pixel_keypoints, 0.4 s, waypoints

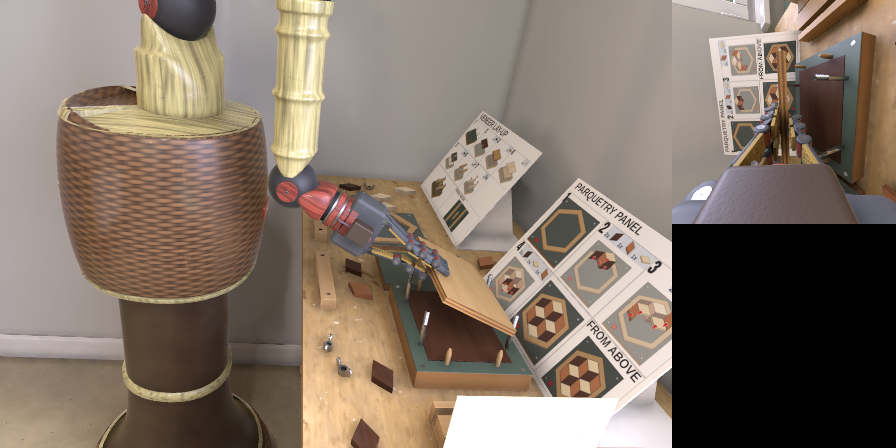R 165 77 822, 85 52 8, -51 79 35, 11. Base. Camera 556, 10 -90 -43

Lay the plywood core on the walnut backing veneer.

R535522509598569511591583506 B500500500
